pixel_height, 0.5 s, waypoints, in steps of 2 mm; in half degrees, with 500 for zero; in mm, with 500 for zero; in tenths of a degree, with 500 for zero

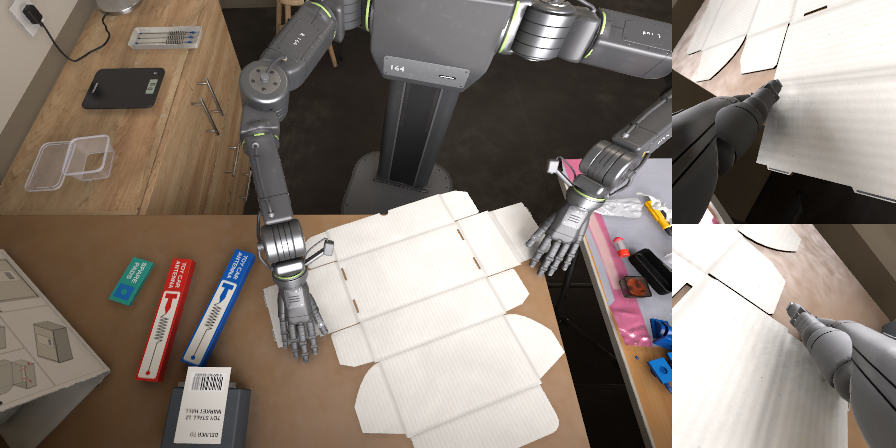R -86 737 171, -1 100 7, 13 7 -99, 25, tips 47 87 62, 22 119 83, 4 131 83, -15 122 82, -33 101 74. L 440 729 335, 7 99 14, 43 -15 89, 26, tips 46 -87 63, 22 -119 83, 3 -131 82, -15 -122 81, -34 -104 70. Base. Camera 1560, -3 89 46, 100 3 0

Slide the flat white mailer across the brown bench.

R303300410503500500499t500500500i500502496m500496505r499500499l500501497 L537227414502500499498t500500500i501498496m502505506r500499499l500500500 B500500500
